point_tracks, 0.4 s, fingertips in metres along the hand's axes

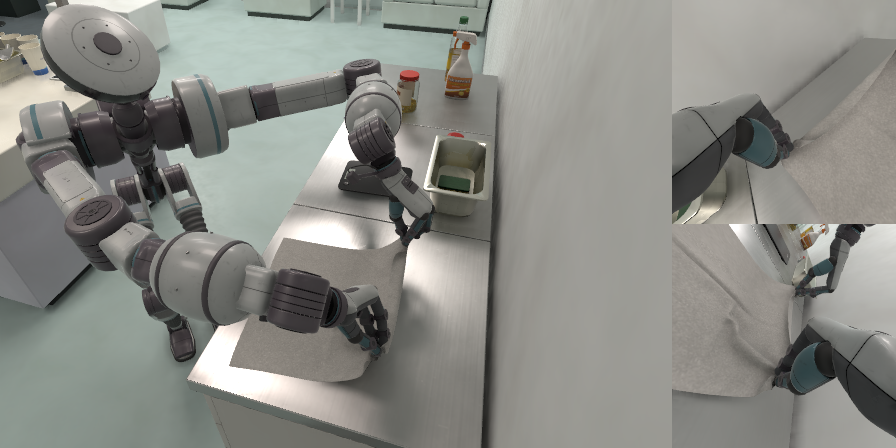R 78 225 819, 44 80 40, 45 -59 67, 0, tips 21 46 154, 30 60 154, 10 60 154. L 171 32 1038, -1 76 65, -89 -31 34, 0, tips 19 -55 152, 31 -61 154, 3 -60 154. Camera 805, 0 -75 -66
0: (348.9, 294.9, 0.771)
1: (373.8, 344.7, 0.812)
2: (377.9, 336.6, 0.826)
3 thumb: (0.021, 0.046, 0.154)
4 index: (0.030, 0.060, 0.154)
5 middle: (0.010, 0.060, 0.154)
10: (411.5, 196.7, 0.959)
11: (401.4, 234.7, 1.041)
12: (409.2, 237.3, 1.035)
13 thumb: (0.019, -0.055, 0.152)
14 index: (0.031, -0.061, 0.154)
15 middle: (0.003, -0.060, 0.154)

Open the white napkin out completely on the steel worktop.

0: (357.5, 298.9, 0.775)
1: (383.4, 349.2, 0.812)
2: (387.6, 341.2, 0.825)
3 thumb: (0.027, 0.085, 0.136)
4 index: (0.028, 0.036, 0.143)
5 middle: (0.007, 0.049, 0.148)
10: (418.7, 200.6, 0.959)
11: (408.5, 238.6, 1.041)
12: (416.4, 241.1, 1.034)
13 thumb: (0.026, -0.086, 0.136)
14 index: (0.028, -0.037, 0.142)
15 middle: (0.007, -0.048, 0.148)
